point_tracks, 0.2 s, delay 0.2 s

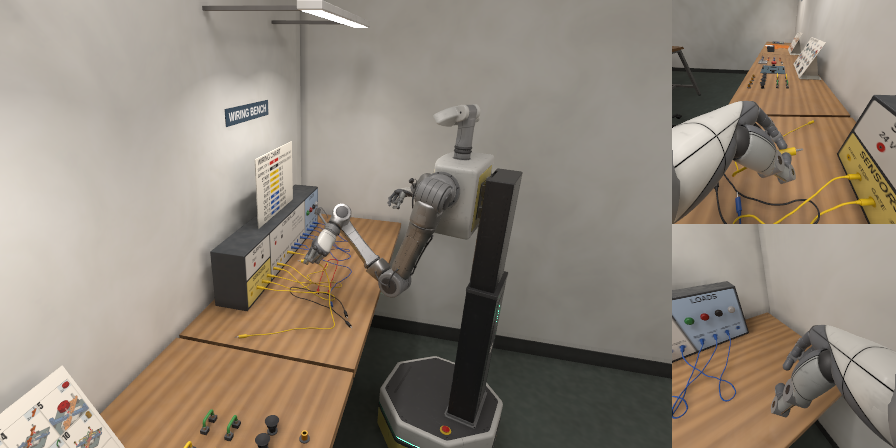R 299 -92 2264, -56 82 5, -42 -34 84, 12, tips 16 31 122, 18 71 123, 7 47 80, -11 44 71. L -118 145 1623, -61 72 31, 1 -39 92, 0, tips 18 -41 122, 19 -62 124, 7 -48 68, -11 -47 60. Base. Camera 932, 2 -93 -37
0: (403.2, 187.6, 2.258)
1: (392.0, 206.9, 2.251)
2: (388.9, 205.1, 2.278)
3: (0.016, 0.031, 0.122)
4: (0.018, 0.071, 0.123)
5: (0.007, 0.047, 0.080)
6: (-0.011, 0.044, 0.071)
10: (323.2, 238.5, 1.585)
11: (304.6, 259.4, 1.632)
12: (304.2, 261.8, 1.614)
13: (0.018, -0.041, 0.122)
14: (0.019, -0.062, 0.124)
15: (0.007, -0.048, 0.068)
16: (-0.011, -0.047, 0.060)
base: (0.000, 0.000, 0.000)

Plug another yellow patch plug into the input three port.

0: (403.0, 187.6, 2.258)
1: (391.9, 207.0, 2.251)
2: (388.7, 205.1, 2.278)
3: (0.017, 0.031, 0.122)
4: (0.018, 0.072, 0.123)
10: (319.3, 237.9, 1.691)
11: (302.6, 257.1, 1.744)
12: (301.8, 259.3, 1.726)
13: (0.018, -0.052, 0.118)
14: (0.021, -0.051, 0.118)
16: (-0.011, -0.046, 0.060)
